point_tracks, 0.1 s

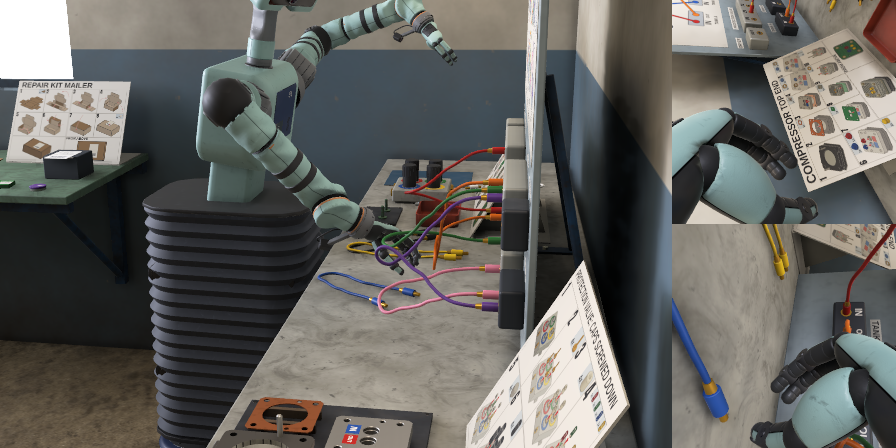R 141 85 1842, 55 83 -12, 65 -33 68, 27, tips 12 19 105, 17 59 105, 4 59 105. L 318 -461 2559, 62 72 30, -15 -27 95, 28, tips 13 -19 105, 18 -59 105, 3 -60 105. Base. Camera 659, -2 -96 -28
0: (372.2, 215.7, 1.856)
1: (397.8, 269.1, 1.826)
2: (411.9, 260.7, 1.858)
3: (0.012, 0.019, 0.105)
4: (0.017, 0.059, 0.105)
5: (0.004, 0.059, 0.105)
10: (422.8, 25.4, 2.523)
11: (445.9, 58.2, 2.582)
12: (450.5, 59.8, 2.537)
13: (0.013, -0.019, 0.105)
14: (0.018, -0.059, 0.105)
15: (0.003, -0.060, 0.105)
base: (0.000, 0.000, 0.000)

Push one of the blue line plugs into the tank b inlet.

0: (372.3, 220.1, 1.858)
1: (398.7, 273.3, 1.829)
2: (412.2, 264.6, 1.862)
10: (422.6, 25.3, 2.523)
11: (445.7, 58.1, 2.582)
12: (450.3, 59.7, 2.537)
14: (0.018, -0.060, 0.105)
